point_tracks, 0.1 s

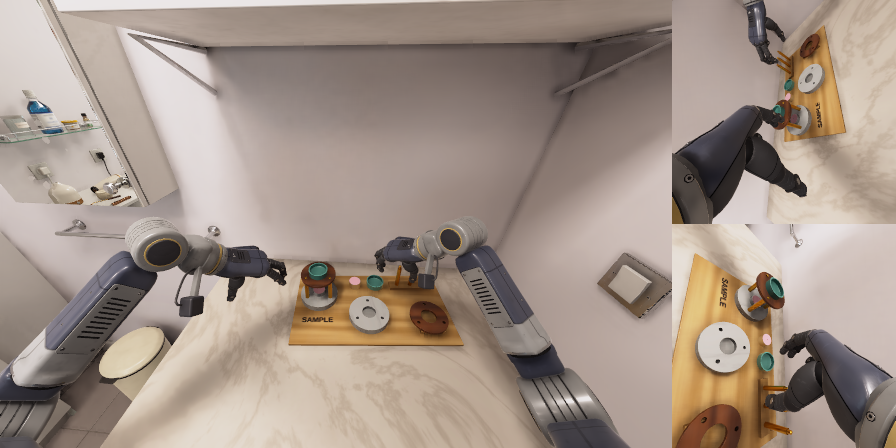R 167 134 622, 15 66 73, -83 -31 46, 70, tips 15 3 124, 24 87 126, 6 90 125, -10 40 67, -21 39 60. L -183 149 524, -10 67 74, -90 26 -36, 96, tips 15 12 123, 23 -106 124, 6 -106 125, -10 -40 66, -21 -39 60. Base. Camera 609, 0 -85 -53
0: (397.5, 245.7, 0.534)
1: (411.3, 278.0, 0.601)
2: (380.3, 264.7, 0.642)
3: (0.015, 0.003, 0.124)
4: (0.024, 0.087, 0.126)
5: (0.006, 0.090, 0.125)
6: (-0.010, 0.040, 0.067)
7: (-0.021, 0.039, 0.060)
10: (247.0, 258.3, 0.436)
11: (230.2, 296.0, 0.503)
12: (280.9, 278.1, 0.545)
13: (0.015, 0.012, 0.123)
14: (0.023, -0.106, 0.124)
15: (0.006, -0.106, 0.125)
16: (-0.010, -0.040, 0.066)
17: (-0.021, -0.039, 0.060)
base: (0.000, 0.000, 0.000)

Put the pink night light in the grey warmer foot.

0: (382.9, 247.1, 0.573)
1: (393.9, 276.6, 0.643)
2: (371.6, 266.8, 0.676)
3: (0.015, 0.015, 0.124)
4: (0.024, 0.082, 0.126)
5: (0.006, 0.078, 0.125)
7: (-0.021, 0.039, 0.059)
10: (246.9, 258.3, 0.435)
11: (230.1, 296.0, 0.503)
12: (280.9, 278.1, 0.545)
